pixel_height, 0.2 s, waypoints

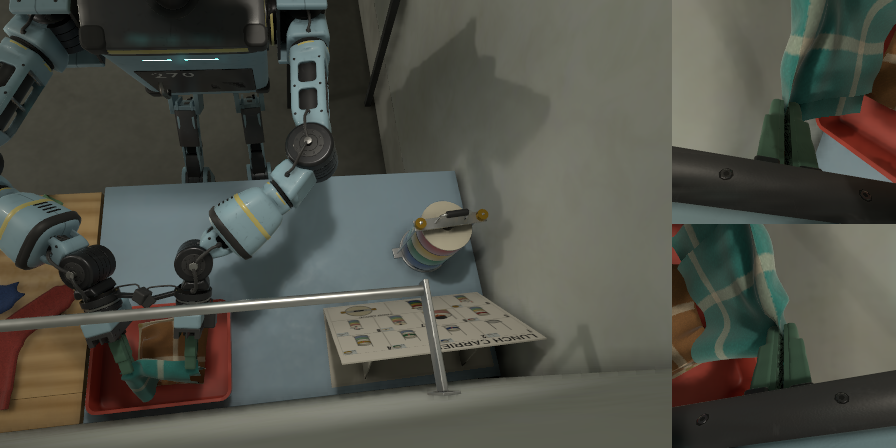R -316 910 42, 30 50 -81, 3 -85 -52, 3. L -198 915 52, -4 52 -85, -5 85 52, 3. Base. Camera 1106, 9 93 36, 99 -10 0

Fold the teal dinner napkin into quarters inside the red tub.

R127365195501500500500 L190360190501500500501
